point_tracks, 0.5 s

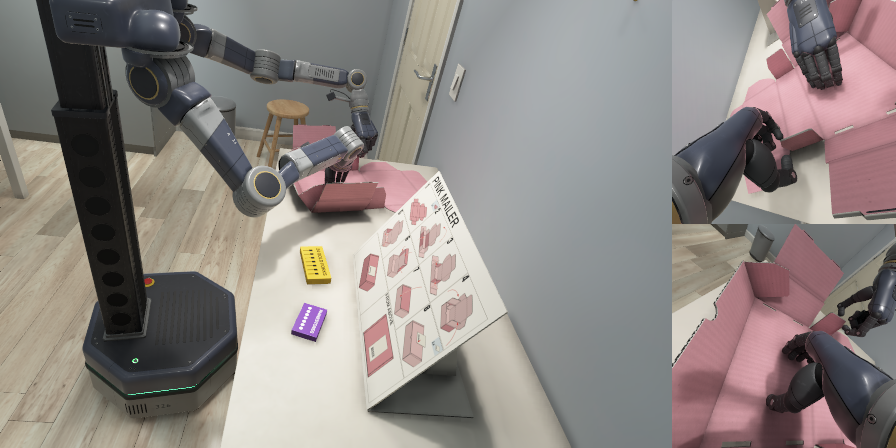R -21 -104 1285, -14 82 56, -4 -57 82, 70, tips 15 6 124, 22 93 125, 5 89 124, -12 94 122, -27 94 108. L 67 -237 1423, -18 79 59, -44 -60 67, 15, tips 17 -26 106, 17 -68 108, 6 -43 75, -10 -40 66, -21 -39 60. Base. Camera 660, 15 -81 -56
0: (333.8, 153.6, 1.218)
1: (328.7, 196.8, 1.249)
2: (327.9, 182.1, 1.322)
3: (0.015, 0.006, 0.124)
4: (0.022, 0.093, 0.125)
5: (0.005, 0.089, 0.124)
6: (-0.012, 0.094, 0.122)
7: (-0.027, 0.094, 0.108)
10: (362.4, 120.3, 1.352)
11: (352.4, 150.7, 1.435)
12: (357.2, 155.7, 1.412)
13: (0.017, -0.026, 0.106)
14: (0.017, -0.068, 0.108)
15: (0.006, -0.043, 0.075)
16: (-0.010, -0.040, 0.066)
17: (-0.021, -0.039, 0.060)
base: (0.000, 0.000, 0.000)

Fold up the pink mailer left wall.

0: (333.3, 158.4, 1.226)
1: (328.1, 201.8, 1.251)
2: (327.2, 186.5, 1.331)
3: (0.015, 0.002, 0.125)
4: (0.021, 0.092, 0.125)
5: (0.004, 0.093, 0.125)
7: (-0.028, 0.096, 0.107)
10: (361.4, 125.4, 1.362)
11: (351.7, 155.2, 1.446)
12: (356.5, 160.2, 1.423)
14: (0.018, -0.067, 0.107)
16: (-0.010, -0.040, 0.067)
